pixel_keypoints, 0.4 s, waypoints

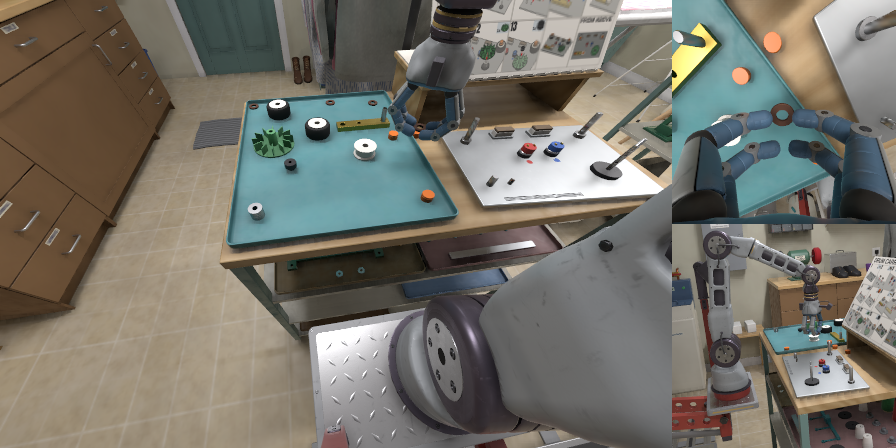R 160 -177 438, -1 59 81, 89 37 -26, 19, tips 18 -19 131, 18 16 131, -18 12 130, -18 -12 129. Base. Camera 317, 0 -58 -81

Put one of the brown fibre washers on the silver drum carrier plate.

R666231498622342497635348500t500503499i500497499m500500500r500498501 B500500500
